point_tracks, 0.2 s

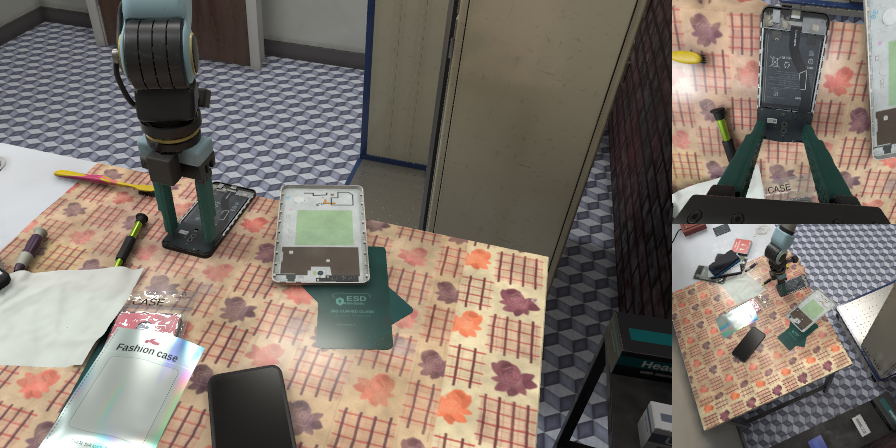R -194 5 812, -2 77 64, 95 21 -23, 46. Camera 551, 2 -77 -64
0: (175.5, 150.3, 0.735)
1: (167.0, 221.2, 0.820)
2: (211.6, 231.8, 0.804)

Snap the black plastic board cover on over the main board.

0: (177.0, 154.3, 0.739)
1: (168.3, 224.5, 0.823)
2: (212.7, 235.1, 0.808)
